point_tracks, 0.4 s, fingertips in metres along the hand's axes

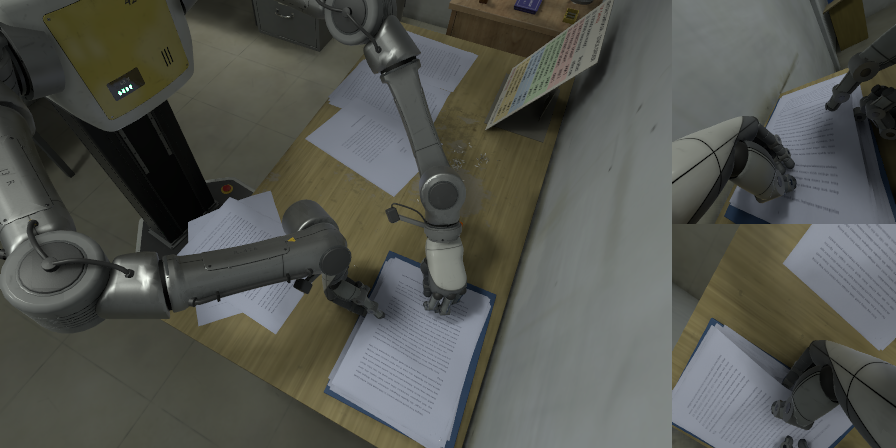R 73 173 739, 80 59 11, -35 31 88, 3, tips 16 37 134, 17 64 135, 7 47 80, -11 43 72. L 190 148 775, 1 57 82, -18 -80 57, 8, tips 17 -39 135, 26 -63 135, 7 -63 135, -11 -44 71. Base. Camera 761, 0 -53 -85
0: (323.0, 276.8, 0.726)
1: (375.6, 312.0, 0.729)
2: (370.4, 313.2, 0.749)
3 thumb: (0.016, 0.037, 0.134)
4 index: (0.017, 0.064, 0.135)
5 middle: (0.007, 0.047, 0.080)
6 ring: (-0.011, 0.043, 0.072)
10: (441.9, 267.9, 0.677)
11: (427.0, 290.1, 0.783)
12: (431.4, 302.7, 0.767)
13 thumb: (0.017, -0.039, 0.135)
14 index: (0.026, -0.063, 0.135)
15 middle: (0.007, -0.063, 0.135)
16 ring: (-0.011, -0.044, 0.071)
base: (0.000, 0.000, 0.000)

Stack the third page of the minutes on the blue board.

0: (329.1, 274.9, 0.704)
1: (379.3, 312.5, 0.722)
2: (370.8, 312.8, 0.746)
3 thumb: (0.015, 0.032, 0.134)
4 index: (0.016, 0.069, 0.135)
5 middle: (0.007, 0.047, 0.081)
10: (441.8, 268.0, 0.677)
11: (426.8, 290.0, 0.784)
12: (431.3, 303.1, 0.767)
13 thumb: (0.017, -0.038, 0.135)
